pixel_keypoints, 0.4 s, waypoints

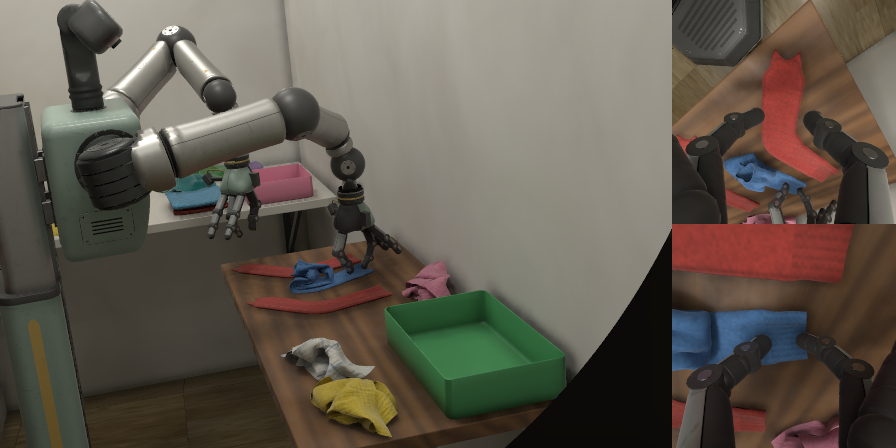R 48 91 2083, 10 96 27, 80 -24 55, 22, tips 0 -21 145, 23 103 129, 0 19 146, -23 103 129. L -212 7 2150, 10 96 27, 47 -28 83, 36, tips 0 28 145, 23 -102 129, 0 -26 147, -23 -103 129. Base. Camera 686, -9 -96 -27

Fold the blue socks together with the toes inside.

R515486501514564502526559500t500501500i500500500m500499500r500500500 L403429500415499499403507501t500500500i500500500m500500500r500500501 B500500500
